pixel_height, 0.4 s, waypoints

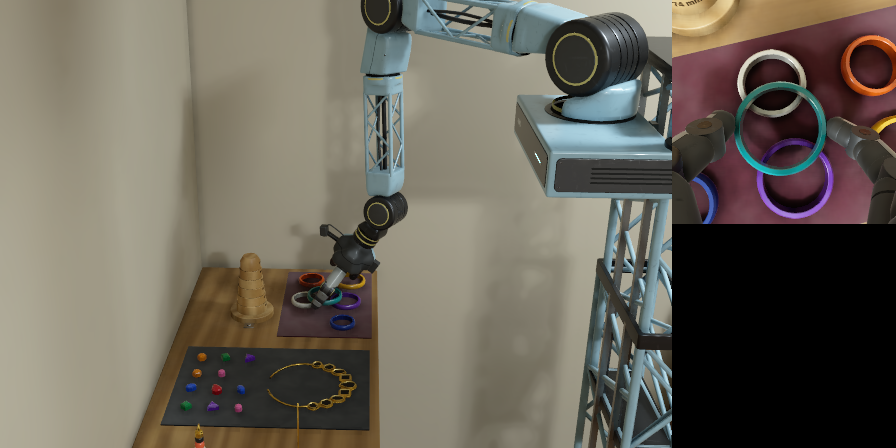R -18 1024 2005, -49 85 18, 34 -1 94, 81, tips 0 -56 176, 30 118 163, 0 48 178, -30 119 162. Camera 1059, 0 39 92, 100 0 0

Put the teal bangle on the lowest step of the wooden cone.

R316264108501512500485t500505500i500494504m500493499r500487508
